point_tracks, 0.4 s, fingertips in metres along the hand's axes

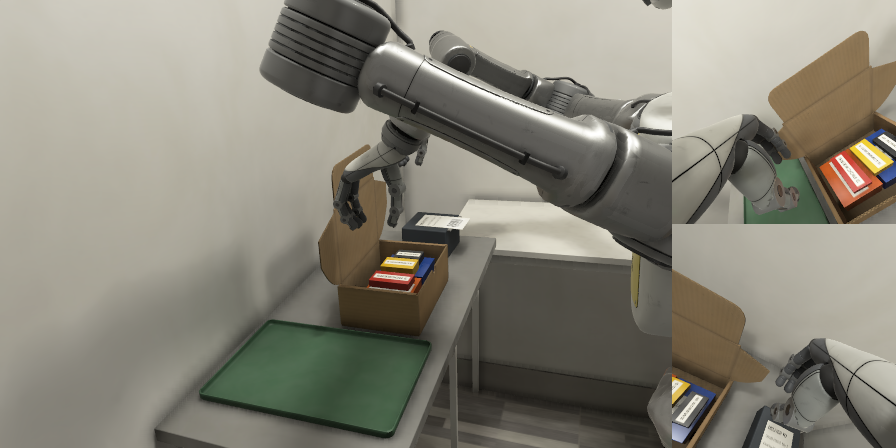R 165 -144 1272, 11 96 24, -86 -3 51, 24, tips 15 31 134, 25 71 135, 6 71 136, -11 71 131. L 68 -11 977, 14 91 39, 91 3 -40, 42, tips 14 -21 134, 25 -79 135, 6 -80 135, -11 -82 132. Base. Camera 565, -9 -94 -34
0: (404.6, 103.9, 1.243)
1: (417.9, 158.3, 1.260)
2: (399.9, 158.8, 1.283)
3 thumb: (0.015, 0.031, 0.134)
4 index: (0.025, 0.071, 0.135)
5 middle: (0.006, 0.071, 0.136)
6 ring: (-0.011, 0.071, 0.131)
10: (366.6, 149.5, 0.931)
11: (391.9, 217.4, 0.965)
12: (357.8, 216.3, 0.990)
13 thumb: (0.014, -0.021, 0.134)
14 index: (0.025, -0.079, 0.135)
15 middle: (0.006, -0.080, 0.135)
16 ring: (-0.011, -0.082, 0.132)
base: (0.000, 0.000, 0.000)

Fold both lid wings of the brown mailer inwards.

0: (373.0, 109.5, 1.233)
1: (387.5, 164.1, 1.246)
2: (368.9, 165.3, 1.265)
3 thumb: (0.015, 0.030, 0.134)
5 middle: (0.006, 0.071, 0.135)
6 ring: (-0.011, 0.072, 0.131)
10: (314.0, 146.3, 0.931)
11: (341.8, 211.5, 0.971)
12: (317.6, 212.1, 0.991)
13 thumb: (0.015, -0.028, 0.134)
14 index: (0.025, -0.070, 0.135)
15 middle: (0.006, -0.071, 0.135)
16 ring: (-0.011, -0.072, 0.131)
